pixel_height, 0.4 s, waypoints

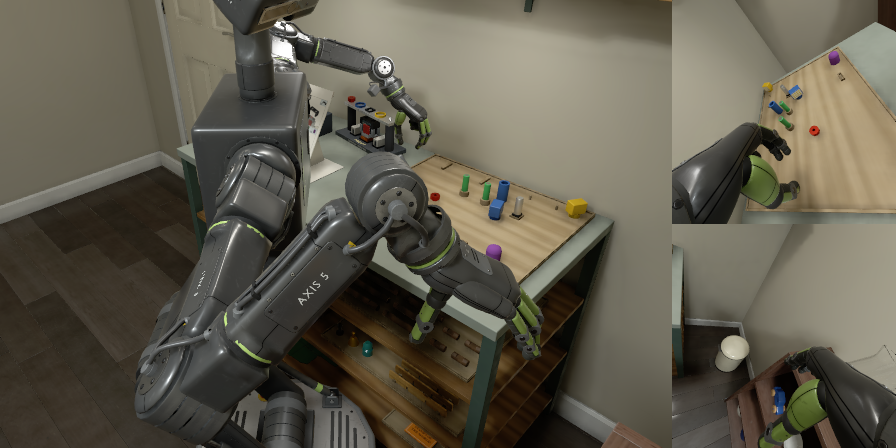R 147 442 440, 0 100 0, 100 0 -1, 96, tips 15 -12 123, 21 106 124, 4 106 125, -13 107 122, -28 104 102. L 207 655 1425, -1 100 0, -91 -1 42, 38, tips 15 -20 125, 24 -73 125, 6 -73 125, -10 -40 66, -22 -39 60. Base. Camera 801, -1 55 84, 100 1 0

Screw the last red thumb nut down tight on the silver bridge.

R470334358500500500500t500500500 L434181065500500500500t500500500i500500500m500500500r500500500l500500500 B500500500
